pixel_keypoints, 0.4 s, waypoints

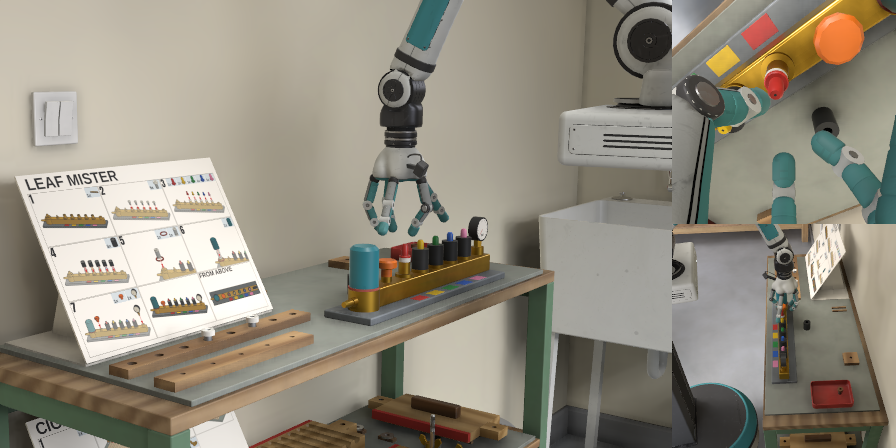R 116 5 1838, -1 99 16, -81 -10 57, 42, tips 0 -29 147, 111 -36 131, 17 23 147, -17 23 147, -107 -35 135. Camera 441, 1 -99 -16

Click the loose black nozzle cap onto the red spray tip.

R531437527544534526515528527t500500500i502499498m500500500r500500500l495498495
